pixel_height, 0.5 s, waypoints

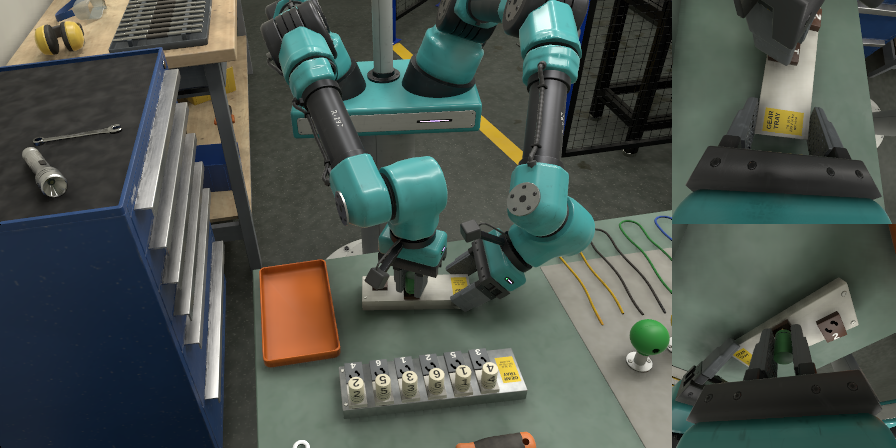R 74 687 675, 0 100 0, -90 0 43, 20. L 156 714 687, -74 67 3, 4 0 100, 60. Camera 739, -5 64 77, 100 7 0

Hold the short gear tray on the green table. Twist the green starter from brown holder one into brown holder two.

R386270060500500500480 L460284025500500500490
